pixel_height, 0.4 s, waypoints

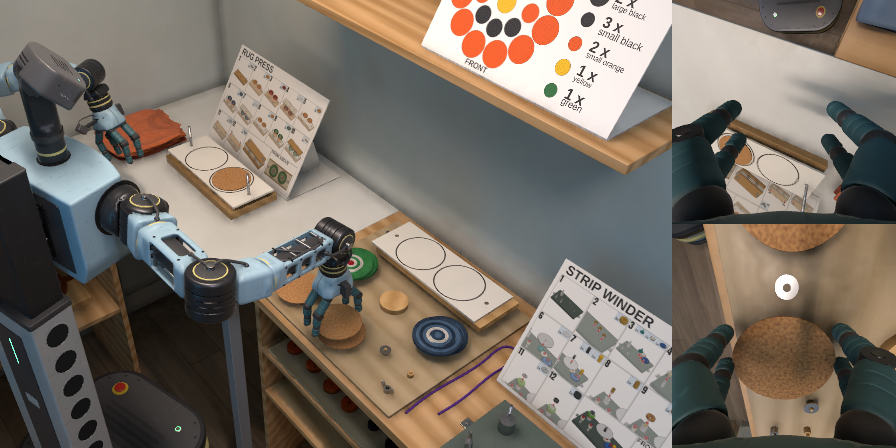R 4 1204 1183, -1 100 0, 78 0 62, 92, tips 19 -55 132, 19 53 133, -19 60 132, -19 -61 132. L -543 1097 1651, 27 95 -15, -76 31 56, 78, tips 19 47 131, 19 -47 131, -19 -47 131, -19 47 131. Base. Camera 1257, 1 63 78, 100 -1 0

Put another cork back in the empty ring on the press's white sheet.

R332308069500500500510t500496499i500506498m500499499r500502498 L122153160500500500499t500501500i500501500m500501500r500500500 B500500500
